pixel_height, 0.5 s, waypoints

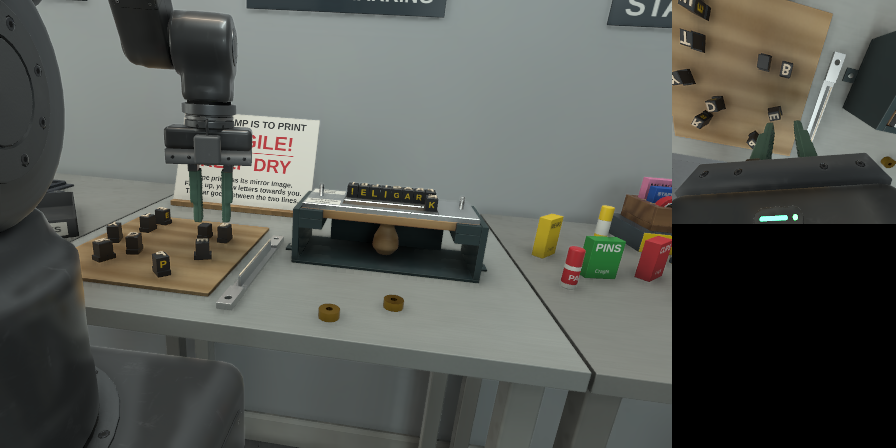R -167 179 574, 0 100 -1, 98 0 18, 27. Base. Camera 251, 2 31 95, 100 -6 0

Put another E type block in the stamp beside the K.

R200225052500489500500
